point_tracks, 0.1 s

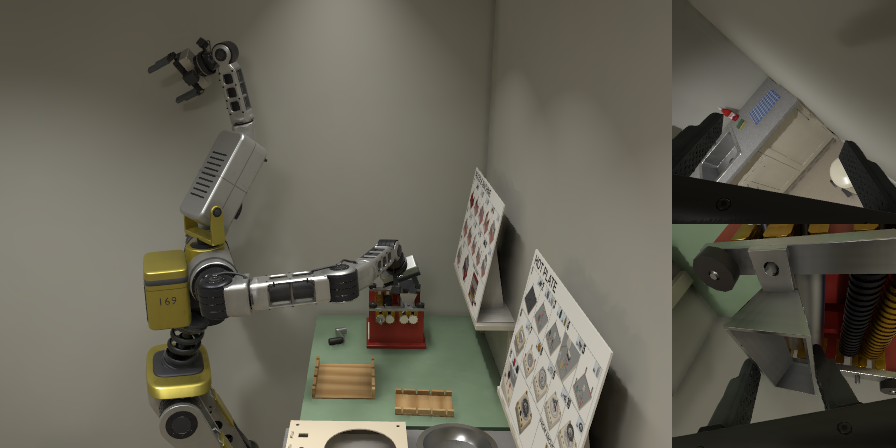R 217 192 2085, 34 57 75, -92 35 15, 47. L -486 -400 1976, -87 34 37, 50 58 65, 110. Base. Camera 1806, -1 -96 -29
0: (396.0, 265.8, 1.995)
1: (417.2, 282.7, 2.080)
2: (396.3, 290.2, 2.090)
10: (198.8, 65.8, 1.932)
11: (180.0, 99.2, 2.018)
12: (150.2, 66.9, 1.934)
base: (0.000, 0.000, 0.000)

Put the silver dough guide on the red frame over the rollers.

0: (396.2, 265.7, 1.996)
1: (419.5, 281.8, 2.080)
2: (394.3, 290.8, 2.092)
10: (198.7, 65.8, 1.932)
11: (180.0, 99.2, 2.018)
12: (150.2, 66.9, 1.934)
